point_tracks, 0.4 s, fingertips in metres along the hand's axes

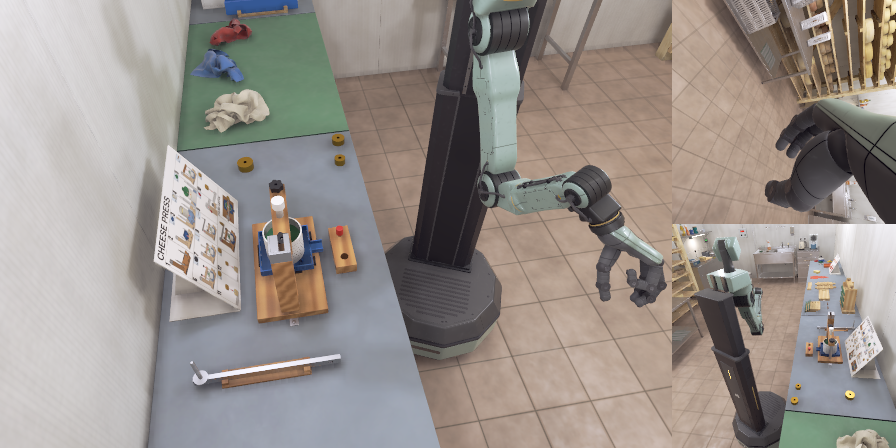R 618 153 1014, -6 97 25, 99 9 -12, 45, tips 19 24 148, 31 88 150, 8 88 150, -13 49 80. Base. Camera 1969, -3 -66 -75
0: (633.4, 240.9, 0.984)
1: (605.3, 292.5, 1.018)
2: (637.3, 295.8, 1.010)
3 thumb: (0.019, 0.024, 0.148)
4 index: (0.031, 0.088, 0.150)
5 middle: (0.008, 0.088, 0.150)
6 ring: (-0.013, 0.049, 0.080)
base: (0.000, 0.000, 0.000)

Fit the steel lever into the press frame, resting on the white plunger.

0: (633.4, 241.4, 0.983)
1: (605.3, 293.0, 1.017)
2: (637.2, 296.2, 1.010)
5 middle: (0.008, 0.089, 0.150)
base: (0.097, 0.000, 0.000)
